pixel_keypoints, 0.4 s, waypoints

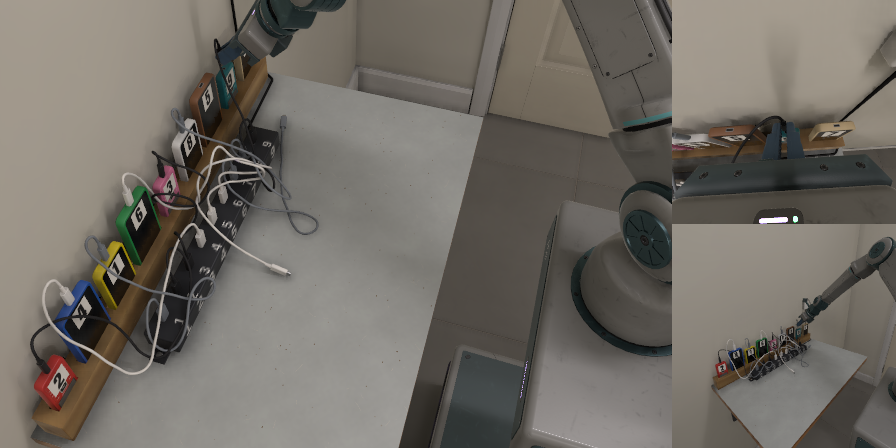R -174 -271 1105, -67 25 70, 29 -78 56, 7. Base. Camera 891, -1 -58 -81

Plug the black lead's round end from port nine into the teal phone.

R437195503389252504395240501 B500500500
